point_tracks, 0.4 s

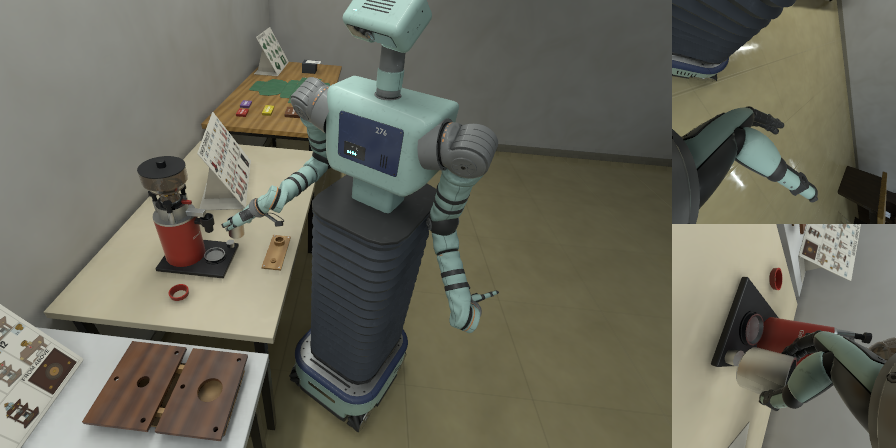R -352 1 1247, -50 19 85, -76 37 -53, 49, tips 13 8 104, 18 70 105, 3 70 105. L 499 236 1189, 89 -30 35, 26 -30 -92, 81, tips 13 10 103, 18 -89 104, 3 -90 105. Base. Camera 1633, 5 -78 -62
0: (244.3, 216.2, 1.146)
1: (243.5, 219.8, 1.266)
2: (225.5, 227.0, 1.229)
3: (0.013, 0.008, 0.104)
4: (0.018, 0.070, 0.105)
5: (0.003, 0.070, 0.105)
10: (456.9, 307.5, 1.147)
11: (494.5, 291.8, 1.143)
12: (475.0, 295.4, 1.235)
13: (0.013, 0.010, 0.103)
14: (0.018, -0.089, 0.104)
15: (0.003, -0.090, 0.105)
base: (0.000, 0.000, 0.000)

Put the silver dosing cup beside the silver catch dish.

0: (239.1, 234.6, 1.115)
1: (235.2, 238.1, 1.228)
2: (221.1, 245.0, 1.198)
3: (0.014, 0.024, 0.103)
4: (0.018, 0.060, 0.104)
5: (0.003, 0.063, 0.104)
10: (456.8, 307.6, 1.146)
11: (494.5, 291.8, 1.142)
12: (475.0, 295.5, 1.235)
